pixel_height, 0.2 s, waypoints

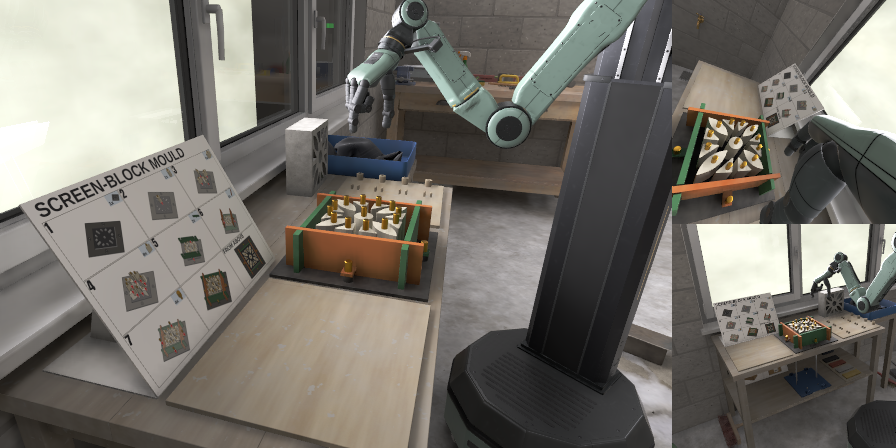R 85 197 1059, 0 100 0, -79 0 -61, 56, tips 19 4 149, 20 107 150, 8 52 90, -13 48 79. Base. Camera 466, 1 40 92, 100 -2 0

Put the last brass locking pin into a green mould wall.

done
